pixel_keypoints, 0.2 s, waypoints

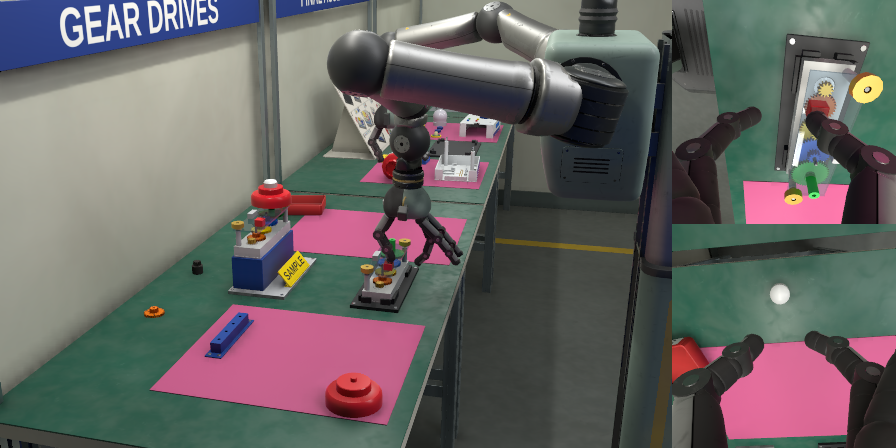R 150 -186 2141, 1 95 31, 96 8 -26, 34, tips 0 -27 145, 23 100 131, 0 25 147, -23 102 129. L 136 64 1524, -1 95 32, -97 -9 24, 37, tips 0 28 144, 23 -102 129, 0 -27 147, -23 -102 129. Base. Camera 642, -1 -95 -32

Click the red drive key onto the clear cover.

R553335500544398499560400501t500500499i500503498m500500499r500499500 L570455498552539499583544498t500502502i500500500m500500500r500500500 B500500500
